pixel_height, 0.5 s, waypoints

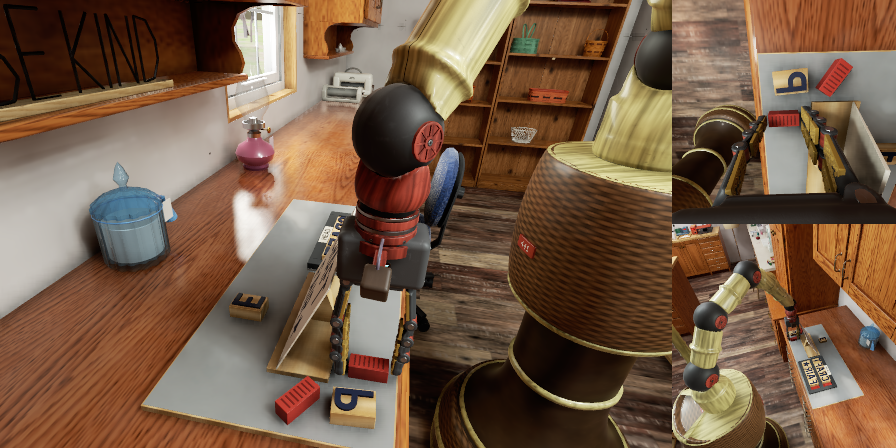R 58 353 339, 0 100 0, -99 0 16, 56. Camera 396, 2 45 89, 100 -4 0

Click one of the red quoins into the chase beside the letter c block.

R369353043500500500483
